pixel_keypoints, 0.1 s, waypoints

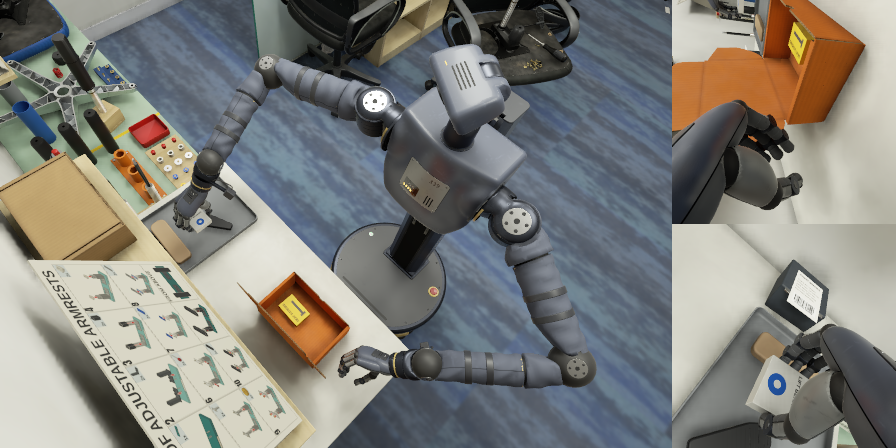R -426 -9 1278, -8 45 89, -69 62 -38, 53, tips 16 11 124, 21 79 125, 4 80 125, -13 79 122, -27 76 109. L 44 404 1101, -54 73 42, 71 66 -24, 23, tips 15 -28 124, 21 -66 125, 4 -66 126, -12 -67 122, -28 -70 110. Base. Camera 2015, 7 -45 -89

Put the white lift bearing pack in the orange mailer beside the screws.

R388511467403527468388546472t500512498i500493499m500497499r501499500l500500500 L541683499522735499509713501t500500500i500500500m500500499r500500500l500500500 B500500500
